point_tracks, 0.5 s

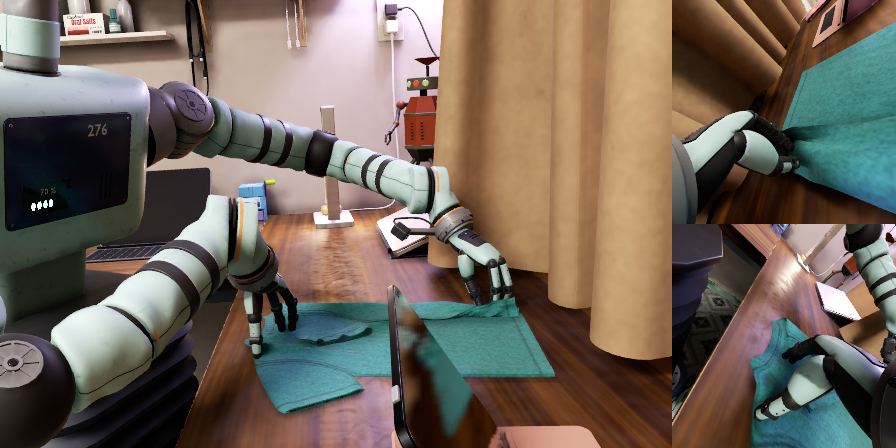R -90 156 779, 6 97 22, 35 -23 91, 74, tips 12 -2 105, 17 83 106, 3 86 105. L 226 120 845, 15 98 12, -65 1 76, 9, tips 13 -29 105, 17 -50 105, 3 -50 105. Base. Camera 1074, -6 -98 -21
0: (262.2, 252.3, 0.753)
1: (254.0, 350.2, 0.737)
2: (284.6, 322.6, 0.822)
3: (0.012, -0.002, 0.105)
4: (0.017, 0.083, 0.106)
5: (0.003, 0.086, 0.105)
10: (476.2, 224.5, 0.831)
11: (477.6, 302.0, 0.856)
12: (493.8, 303.9, 0.834)
13: (0.013, -0.029, 0.105)
14: (0.017, -0.050, 0.105)
15: (0.003, -0.050, 0.105)
base: (0.000, 0.000, 0.000)

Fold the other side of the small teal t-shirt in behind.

0: (263.0, 253.9, 0.754)
1: (254.0, 351.9, 0.736)
2: (284.9, 324.5, 0.823)
3: (0.012, -0.003, 0.105)
5: (0.003, 0.084, 0.106)
10: (480.0, 224.7, 0.826)
11: (475.7, 301.9, 0.859)
12: (502.6, 305.2, 0.823)
13: (0.013, -0.020, 0.104)
14: (0.018, -0.061, 0.105)
15: (0.003, -0.057, 0.105)
